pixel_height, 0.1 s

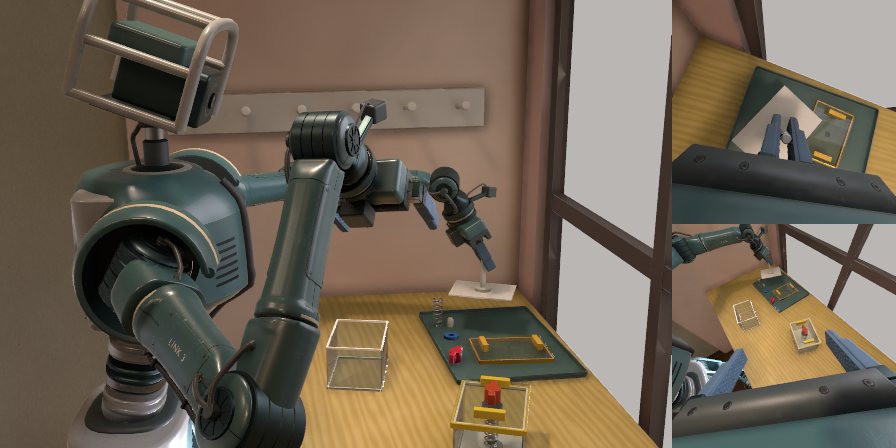R 60 256 992, 36 61 71, 92 -11 -37, 110. L 319 528 1654, 48 87 11, 21 0 -98, 11. Base. Camera 684, 0 25 97, 100 2 0

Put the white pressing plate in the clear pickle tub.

R385219428 L473263163500520501497 B500500500
